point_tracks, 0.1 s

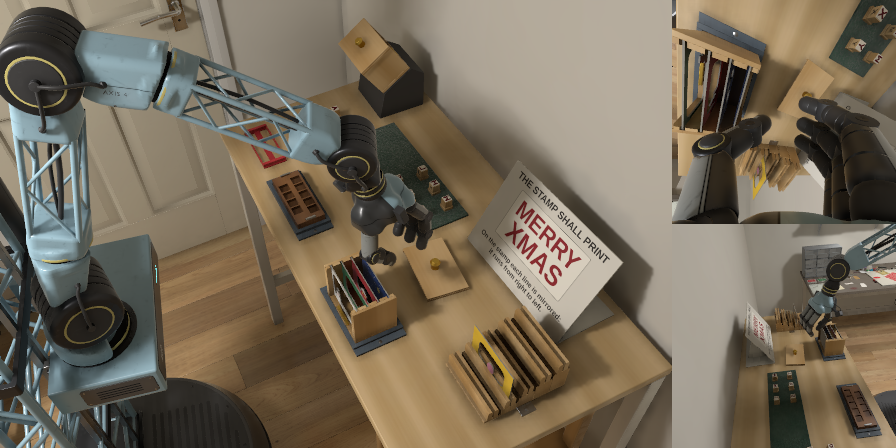R 119 40 1309, 34 57 75, 66 -71 25, 34, tips 0 -29 176, 30 27 178, 0 28 178, -30 27 178. Base. Camera 1163, -7 -66 -75
0: (379.3, 206.3, 1.220)
1: (388.6, 254.1, 1.302)
2: (406.6, 233.8, 1.316)
3: (0.000, -0.029, 0.176)
4: (0.030, 0.027, 0.178)
5: (0.000, 0.028, 0.178)
6: (-0.030, 0.027, 0.178)
base: (0.000, 0.000, 0.000)

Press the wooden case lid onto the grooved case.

0: (393.0, 200.6, 1.238)
1: (406.4, 248.1, 1.317)
2: (420.5, 226.0, 1.334)
3: (0.000, -0.029, 0.175)
4: (0.030, 0.028, 0.178)
